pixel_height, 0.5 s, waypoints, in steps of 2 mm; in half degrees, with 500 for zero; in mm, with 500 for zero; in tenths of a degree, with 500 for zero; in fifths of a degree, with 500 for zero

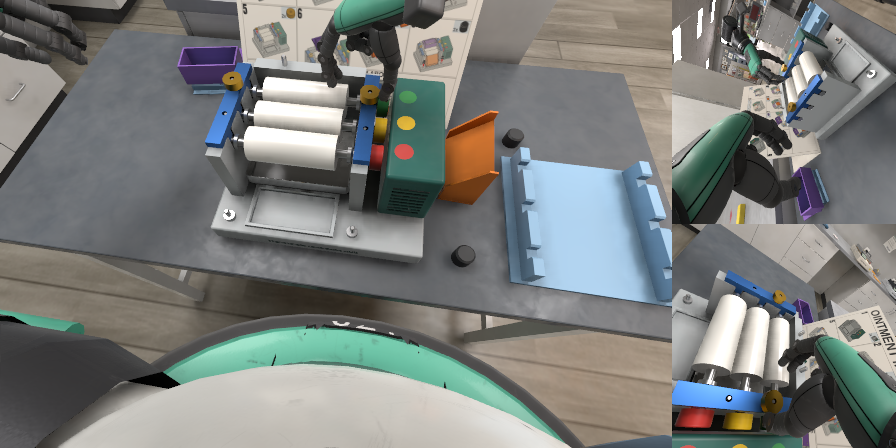R 27 295 350, 1 100 1, -88 0 47, 61, tips 15 8 124, 24 84 125, 7 84 125, -10 40 66, -21 39 60. L -346 237 340, 14 87 47, -99 15 2, 37, tips 15 -21 124, 23 -73 126, 6 -73 125, -10 -40 66, -22 -39 60. Base. Head 9 60. Camera 1298, -1 91 41, 100 1 0

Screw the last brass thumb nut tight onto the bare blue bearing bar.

R366089499500461500457t503533494i498483499m499484497r500500497l500500497 L055051531500500500501t500500500i500500500m500499500r500500500l500500500 B500500500
